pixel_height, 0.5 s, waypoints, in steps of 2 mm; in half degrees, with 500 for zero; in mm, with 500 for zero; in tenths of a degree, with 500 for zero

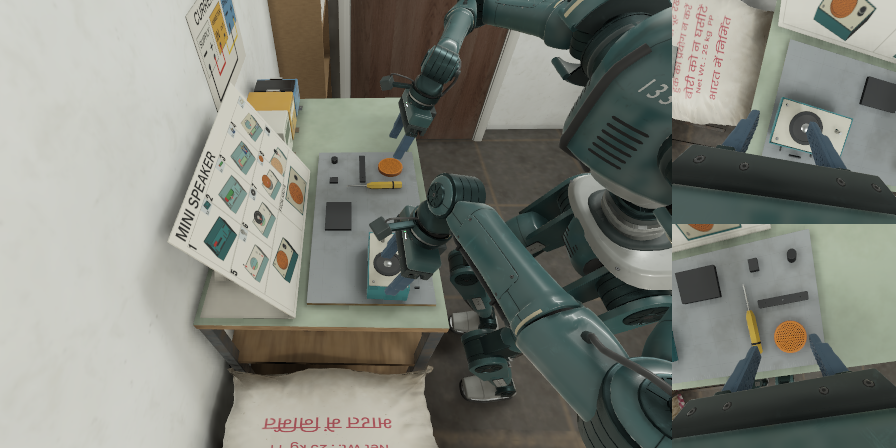R 133 569 698, -32 95 0, -2 -1 100, 68. L 82 562 334, -35 94 0, 0 0 100, 66. Base. Camera 1489, -2 78 62, 100 3 0

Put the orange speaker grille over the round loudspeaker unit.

R394156434500502501515 L394332484500482498500 B500500500
